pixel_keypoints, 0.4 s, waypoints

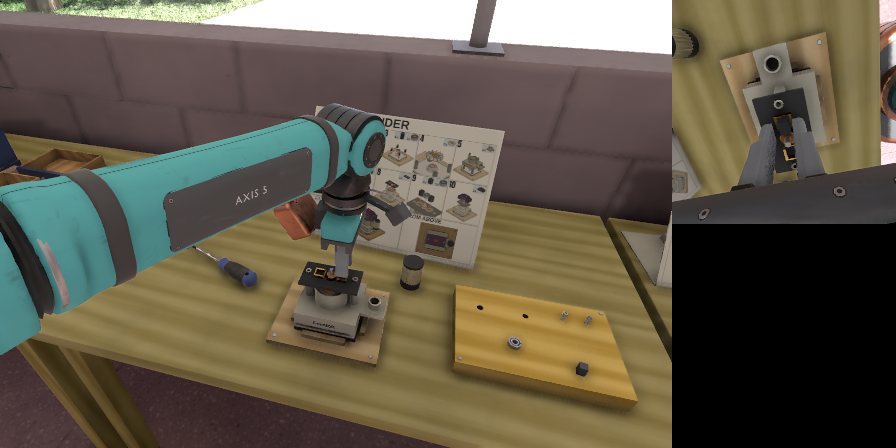R 13 67 653, -1 80 60, -26 58 -77, 19. Camera 1434, 1 -80 -60

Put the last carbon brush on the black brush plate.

R572478447569560450556580457
